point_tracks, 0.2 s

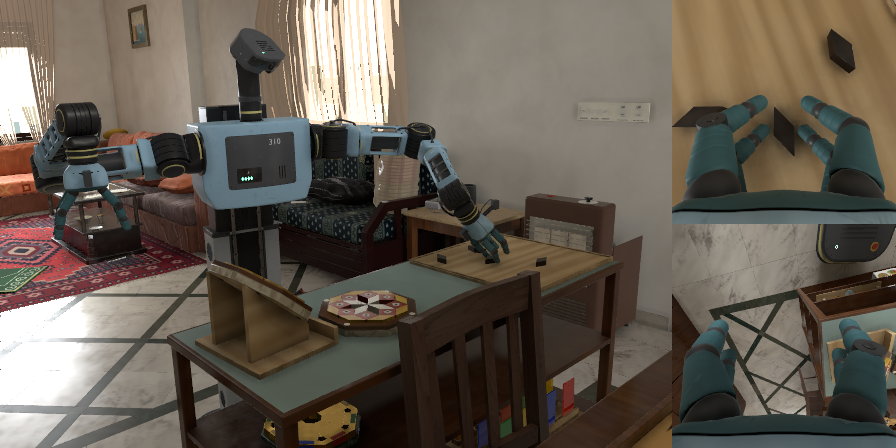R -505 6 1235, 4 97 24, 88 -14 44, 112, tips 19 -66 131, 19 66 131, -19 66 131, -19 -66 131. L 445 78 1662, 60 71 38, 32 22 -92, 33, tips 19 25 131, 19 -25 131, -19 -25 131, -19 24 131. Base. Camera 1342, -4 -97 -24
0: (83.5, 168.7, 1.207)
1: (56.6, 230.7, 1.206)
2: (124.4, 221.6, 1.264)
3: (0.019, -0.066, 0.131)
4: (0.019, 0.066, 0.131)
5: (-0.019, 0.066, 0.131)
6: (-0.019, -0.066, 0.131)
10: (472.5, 220.7, 1.617)
11: (500.2, 253.6, 1.637)
12: (489.3, 248.7, 1.687)
13: (0.019, 0.025, 0.131)
14: (0.019, -0.025, 0.131)
15: (-0.019, -0.025, 0.131)
16: (-0.019, 0.024, 0.131)
base: (0.000, 0.000, 0.000)

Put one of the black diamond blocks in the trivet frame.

0: (83.5, 168.6, 1.207)
1: (56.6, 230.7, 1.206)
2: (124.4, 221.6, 1.265)
10: (472.4, 220.7, 1.617)
11: (499.9, 253.6, 1.638)
12: (489.3, 248.7, 1.686)
13: (0.019, 0.023, 0.131)
14: (0.019, -0.022, 0.131)
15: (-0.019, -0.023, 0.131)
16: (-0.019, 0.023, 0.131)
